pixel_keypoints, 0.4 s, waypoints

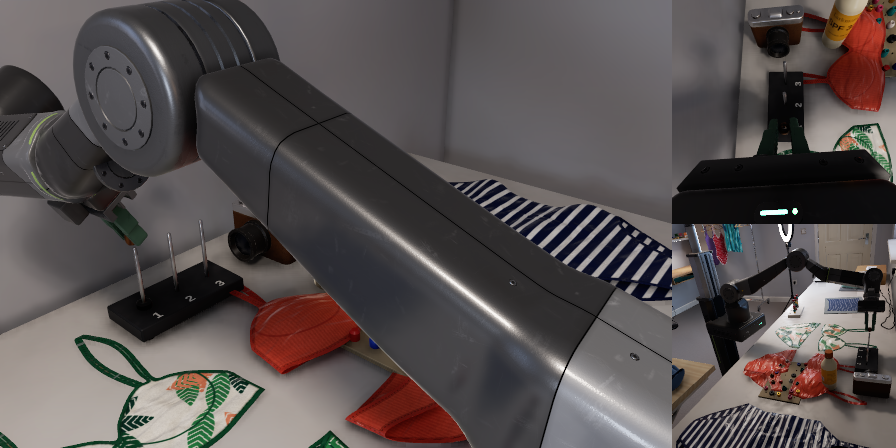R -273 11 841, 32 59 74, 80 25 -54, 16. Base. Camera 526, -1 -90 -45

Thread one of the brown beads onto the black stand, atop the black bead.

R244437510293520504303526514 B500500500
